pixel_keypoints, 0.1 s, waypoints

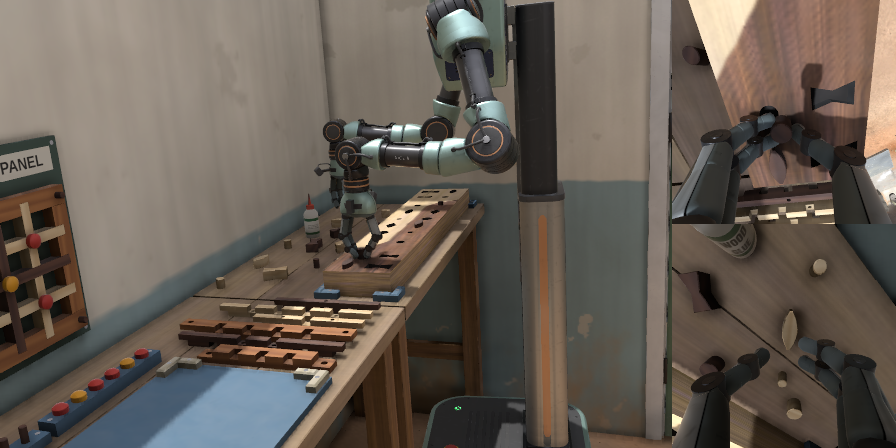R 23 -63 2217, 10 97 24, -40 -18 90, 31, tips 0 -24 146, 12 24 147, -12 23 147. L 61 65 1649, 8 97 24, 83 7 -55, 12, tips 0 15 145, 12 -17 147, -12 -11 146. Base. Camera 534, -9 -97 -23

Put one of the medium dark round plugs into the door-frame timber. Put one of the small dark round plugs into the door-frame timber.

R499416501505473499500468504t500500500i500500500m500500500 L521467500528541502521539498t500498499i500503499m500501499 B500500500
